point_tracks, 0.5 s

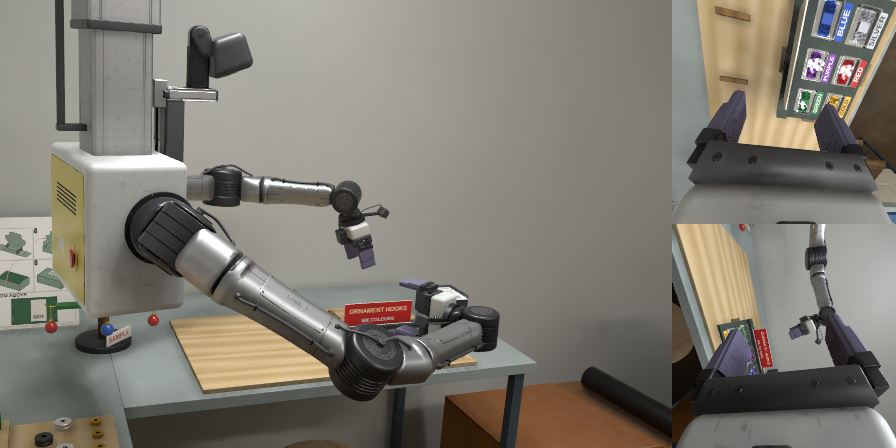R 150 176 1572, -78 -18 59, 7 -98 -21, 94. L 65 90 1977, 22 92 32, 36 22 -90, 85. Base. Camera 1493, 7 -97 -22
0: (455.4, 320.5, 1.500)
1: (403.3, 331.2, 1.584)
2: (407.9, 280.1, 1.560)
10: (349.9, 215.2, 1.939)
11: (367.5, 262.3, 1.929)
12: (351.9, 251.8, 2.025)
base: (0.000, 0.000, 0.000)

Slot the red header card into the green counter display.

0: (455.4, 320.6, 1.500)
1: (403.3, 331.2, 1.584)
2: (407.9, 280.1, 1.559)
10: (350.5, 214.9, 1.940)
11: (368.7, 262.4, 1.927)
12: (351.8, 251.1, 2.030)
